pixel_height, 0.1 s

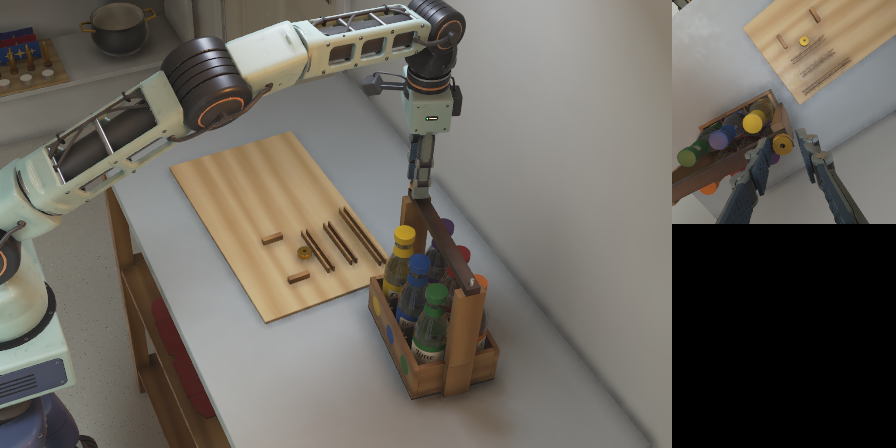R 157 1033 1228, 0 100 1, -10 -1 100, 36. Base. Camera 1309, 2 68 73, 100 -3 0

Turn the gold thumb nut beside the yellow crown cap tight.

R418176276500505500501 B500500500
